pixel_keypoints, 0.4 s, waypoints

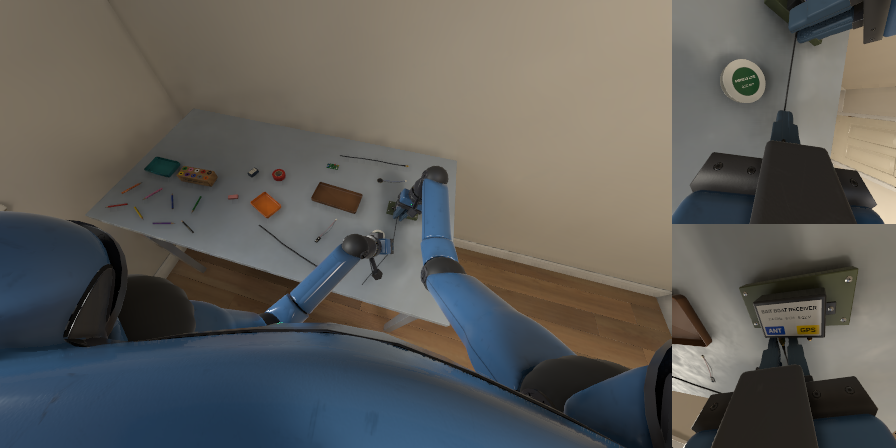R 245 -32 892, -28 50 82, 92 37 9, 15. L 193 81 818, 62 7 78, 78 -8 -62, 0. Base. Camera 1590, 0 -51 -86

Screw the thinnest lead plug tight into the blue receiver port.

R555452517557485507562486493 L536532500556532496548532504 B500500500
